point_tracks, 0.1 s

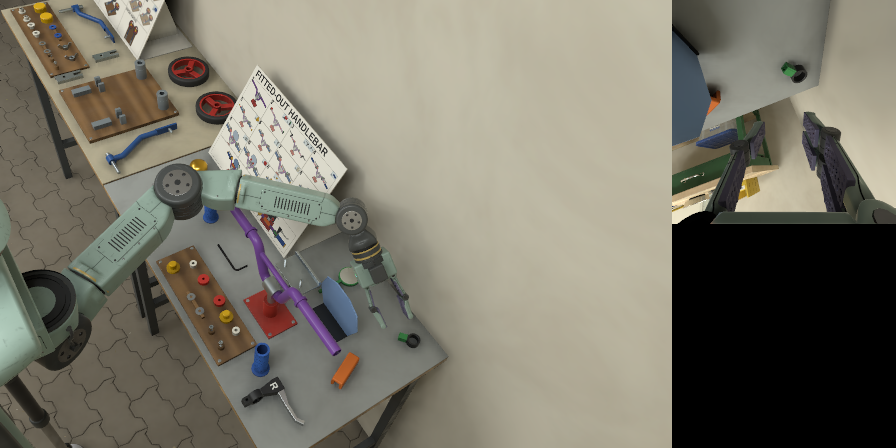R 128 201 1328, 38 89 25, 91 -41 8, 48. Base. Camera 1263, 14 -61 -78
0: (372.5, 266.5, 1.298)
1: (378.6, 319.9, 1.326)
2: (406.0, 306.9, 1.331)
base: (0.000, 0.000, 0.000)

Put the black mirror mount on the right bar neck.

0: (376.5, 272.9, 1.315)
1: (386.5, 324.9, 1.342)
2: (408.8, 307.5, 1.366)
